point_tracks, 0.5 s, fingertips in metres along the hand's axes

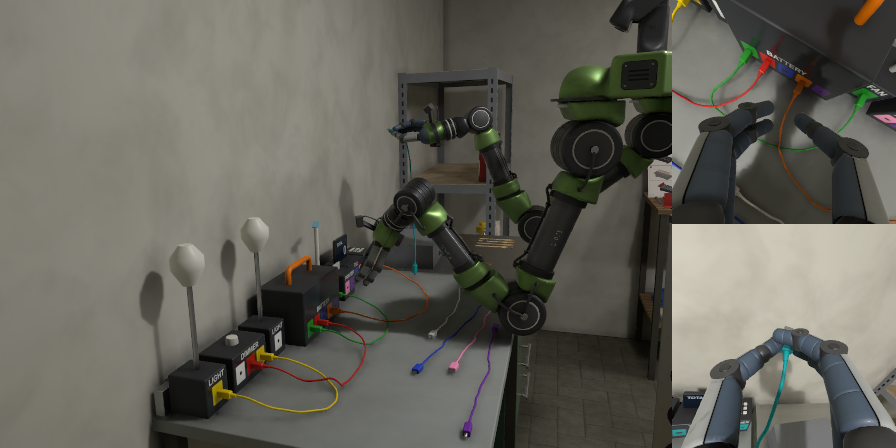R 184 -276 1682, -82 -10 56, 50 -60 63, 0, tips 0 -9 145, 12 -3 141, -12 15 147. L 64 123 1353, -47 87 14, -7 -20 98, 22, tips 0 20 146, 12 -19 147, -12 -19 147. Base. Camera 526, -4 -98 -20
0: (433.4, 131.1, 1.615)
1: (395.0, 132.4, 1.676)
2: (397.9, 129.1, 1.689)
3 thumb: (0.000, -0.009, 0.145)
4 index: (0.012, -0.003, 0.141)
5 middle: (-0.012, 0.015, 0.147)
10: (385.9, 230.8, 1.336)
11: (360.7, 271.7, 1.373)
12: (362.8, 276.6, 1.332)
13 thumb: (0.000, 0.020, 0.146)
14 index: (0.012, -0.019, 0.147)
15 middle: (-0.012, -0.019, 0.147)
base: (0.000, 0.000, 0.000)

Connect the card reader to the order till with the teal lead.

0: (433.0, 137.2, 1.622)
1: (396.1, 140.4, 1.690)
2: (399.2, 137.2, 1.702)
3 thumb: (0.000, 0.003, 0.140)
4 index: (0.012, -0.005, 0.140)
5 middle: (-0.012, -0.007, 0.137)
10: (385.9, 230.8, 1.336)
11: (360.7, 271.7, 1.373)
12: (362.8, 276.7, 1.332)
13 thumb: (0.000, 0.021, 0.146)
